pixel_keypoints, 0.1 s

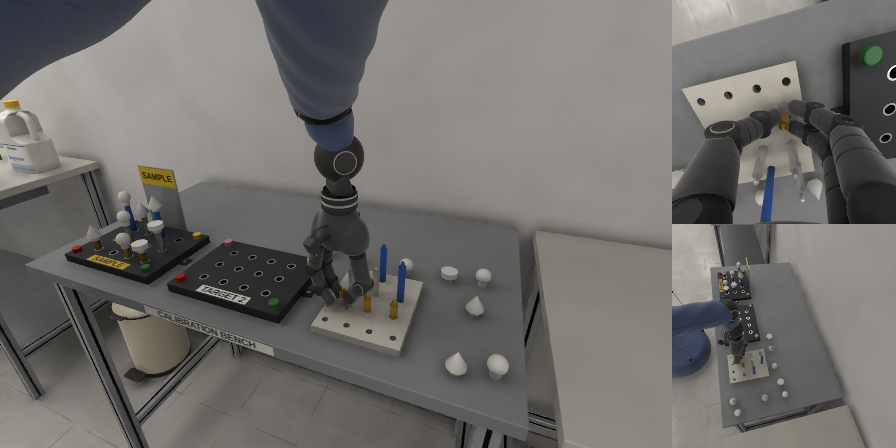R 8 132 668, 1 89 45, -77 -28 57, 7, tips 0 -15 177, 15 14 178, -15 16 178. Base. Camera 462, -2 -89 -45

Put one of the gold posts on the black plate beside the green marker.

R503520500508607502499601498t500499500i500496500m500500500 B500500500
